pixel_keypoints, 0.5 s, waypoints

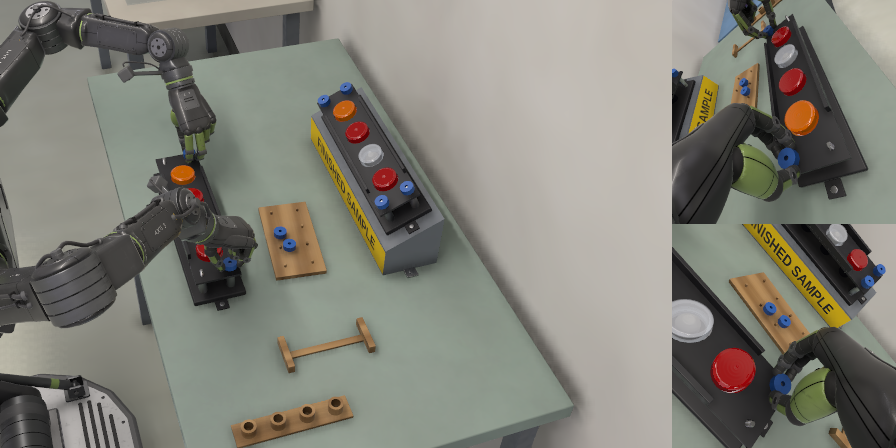R -197 69 1621, -6 71 70, 80 -38 46, 16, tips 15 31 124, 23 62 125, 5 63 125, -10 42 56, -22 42 51. L -306 -151 1842, -5 71 70, -52 -62 59, 15, tips 17 -32 123, 25 -63 125, 5 -61 124, -10 -43 55, -22 -42 51. Base. Camera 1261, 5 -72 -70

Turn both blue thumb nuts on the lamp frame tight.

R392484499389552506399557493t502525491i498489496m500487495r500501499l500500500 L349323500356387498351396502t500476491i497515495m500510496r500500500l500500500 B500500500
